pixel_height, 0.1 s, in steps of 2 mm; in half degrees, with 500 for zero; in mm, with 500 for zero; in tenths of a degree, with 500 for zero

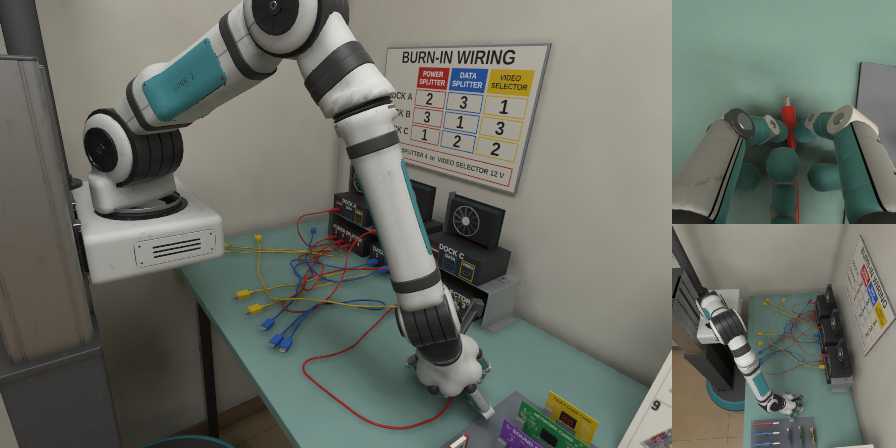R 241 493 527, 41 82 40, -6 46 -88, 21, tips 0 -8 142, 17 3 141, 16 22 108, 12 -17 93, -25 -9 108. Base. Camera 1305, 2 36 93, 100 -6 0

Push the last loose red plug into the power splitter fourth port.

R458373417500500500496t500510493i485492492m500500500r500500500l500500500 B500500500
